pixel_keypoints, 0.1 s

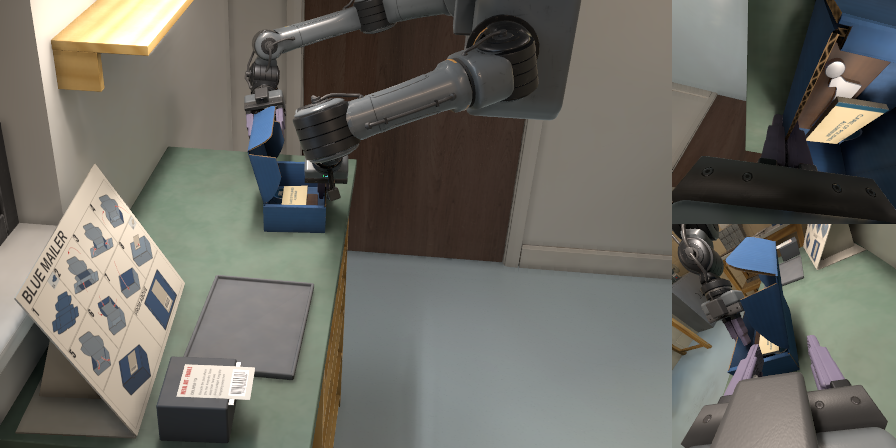R -167 -217 2045, 8 77 -63, -98 16 8, 60. L -25 -75 1971, -3 48 88, -100 -2 -3, 7. Base. Camera 993, 3 -86 -51

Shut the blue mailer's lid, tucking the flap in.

R426283492442339500412343498 L490408500485450500493450500 B500500500
